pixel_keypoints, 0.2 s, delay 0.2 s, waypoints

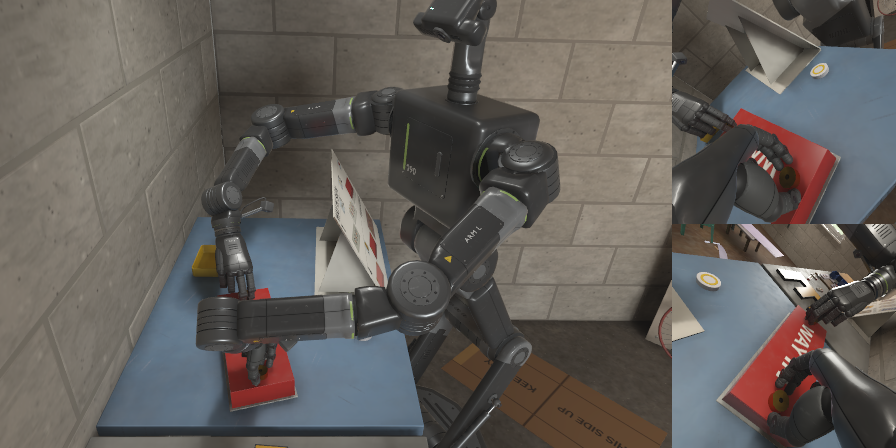R -215 159 1117, -3 87 49, 37 46 -81, 30, tips 15 24 124, 24 70 125, 6 69 125, -10 40 66, -21 39 59. L -143 276 908, -3 87 49, -23 47 -85, 31, tips 15 -24 125, 24 -70 126, 6 -70 125, -10 -40 66, -21 -39 60. Base. Camera 750, 3 -87 -49

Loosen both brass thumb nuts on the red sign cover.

R404535500406593497410608502t500500500i500499500m500500500r500500500l500500500 L421643500419733496430701502t500501500i501499500m500500500r500500500l500500500 B500499500
